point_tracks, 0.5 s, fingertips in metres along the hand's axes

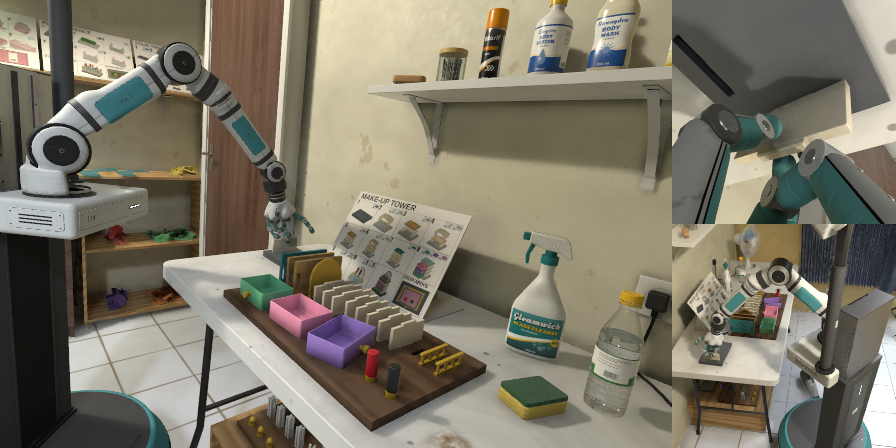R -181 51 1382, 10 90 43, -61 -29 74, 19, tips 0 -16 146, -20 7 93, 10 15 147, -11 15 147, -96 -31 141. Base. Camera 1153, 10 -97 -20
0: (278.3, 206.4, 1.330)
1: (286.8, 239.0, 1.368)
2: (281.1, 235.6, 1.397)
3 thumb: (0.000, -0.016, 0.146)
4 index: (-0.020, 0.007, 0.093)
5 middle: (0.010, 0.015, 0.147)
6 ring: (-0.011, 0.015, 0.147)
7 little: (-0.096, -0.031, 0.141)
base: (0.000, 0.000, 0.000)

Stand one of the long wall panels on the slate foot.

0: (280.6, 192.6, 1.303)
1: (288.6, 226.6, 1.338)
2: (284.4, 222.9, 1.370)
5 middle: (0.010, 0.014, 0.147)
7 little: (-0.097, -0.032, 0.140)
